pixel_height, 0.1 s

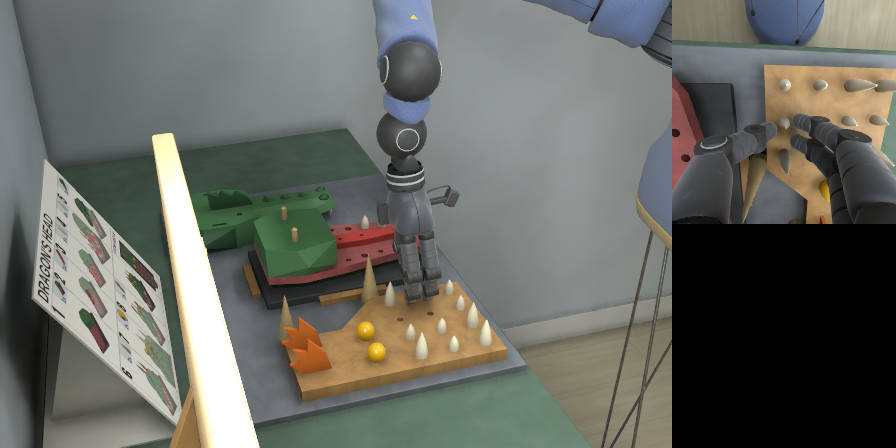R 106 752 1127, 8 99 -9, 21 -11 -97, 18, tips 0 -21 176, 15 20 178, -15 19 178. Base. Camera 809, -2 49 87, 100 3 0

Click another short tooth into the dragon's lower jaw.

R414284057500500500492t500505500i500495500m500495500 B500500500
